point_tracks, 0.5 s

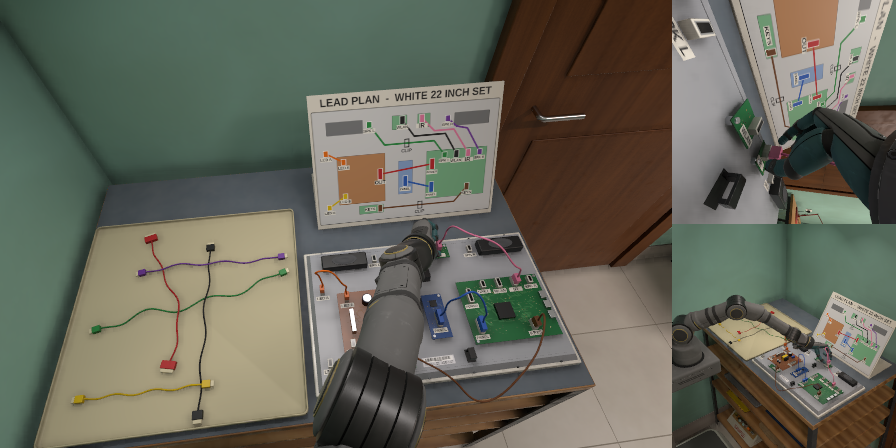R 212 43 835, 61 33 72, -1 -90 43, 15, tips 12 20 105, 13 59 106, 6 36 62. Base. Camera 1601, 0 -59 -81
0: (407.7, 224.6, 0.749)
1: (435.9, 250.9, 0.828)
2: (433.9, 235.5, 0.843)
3: (0.012, 0.020, 0.105)
4: (0.013, 0.059, 0.106)
5: (0.006, 0.036, 0.062)
base: (0.000, 0.000, 0.000)

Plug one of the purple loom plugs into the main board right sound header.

0: (401.5, 207.0, 0.697)
1: (432.3, 236.9, 0.775)
2: (430.2, 220.7, 0.790)
3: (0.013, 0.020, 0.105)
4: (0.013, 0.059, 0.105)
5: (0.006, 0.037, 0.062)
